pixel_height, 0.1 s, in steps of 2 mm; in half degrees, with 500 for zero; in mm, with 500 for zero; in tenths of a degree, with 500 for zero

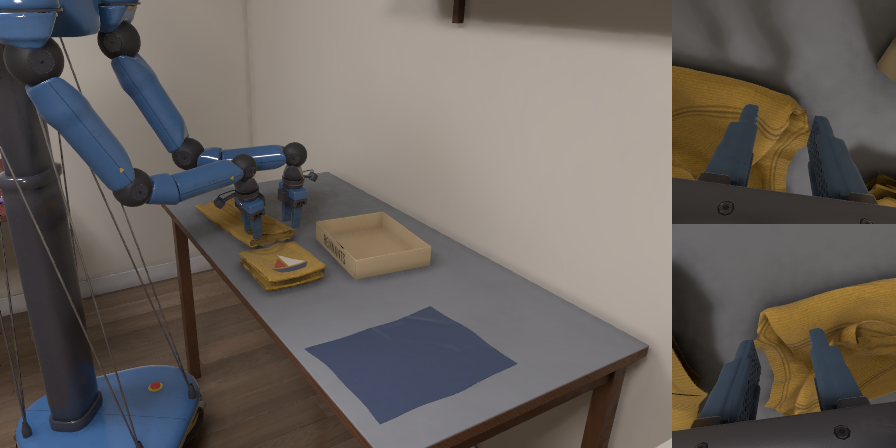R -246 699 1634, 5 97 24, -61 -16 78, 42. L -136 699 1715, -8 99 8, 60 11 -80, 42. Base. Camera 1553, 0 38 92, 100 -1 0

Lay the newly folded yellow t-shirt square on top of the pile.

R253233421499500501500 L290224421500500499500 B500500500
